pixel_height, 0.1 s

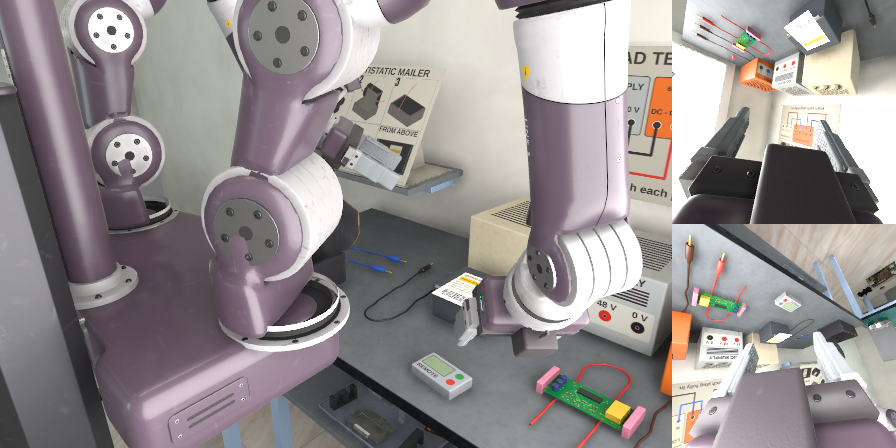R 176 347 497, -2 75 66, -100 -4 1, 80. L 84 248 841, 83 54 -10, 14 -3 99, 94. Base. Camera 579, -2 38 93, 100 5 0

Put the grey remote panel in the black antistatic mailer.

R504333223485464491494 L397191298526529507500 B500500500
